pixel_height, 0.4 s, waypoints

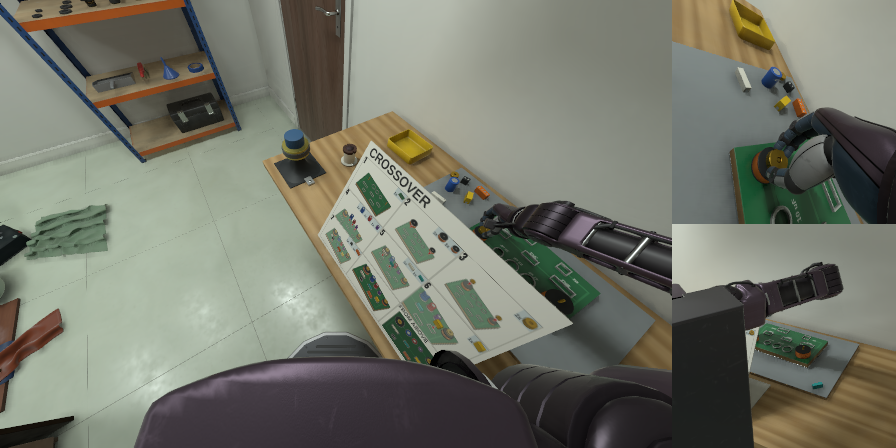R 391 504 304, 0 100 1, 31 0 95, 18, tips 13 24 104, 20 55 105, 5 55 105, -8 34 53, -18 33 49. Base. Camera 570, 0 84 54, 100 0 0

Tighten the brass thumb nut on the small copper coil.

R483229063499575501483t503529488i498484495m499484493r500500497l500500497 B500500500
